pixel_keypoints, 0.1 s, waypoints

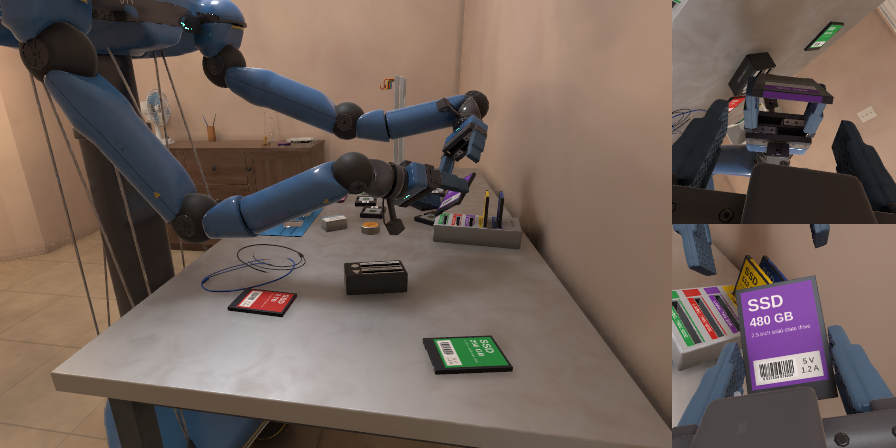R 228 -61 802, 89 13 45, 46 -34 -82, 69. L 266 -124 858, -34 76 -56, 42 -41 -81, 86. Base. Camera 349, -3 -95 -32

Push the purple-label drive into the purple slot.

R557441504594463497618437507 L629363499638393496603433502 B500500500
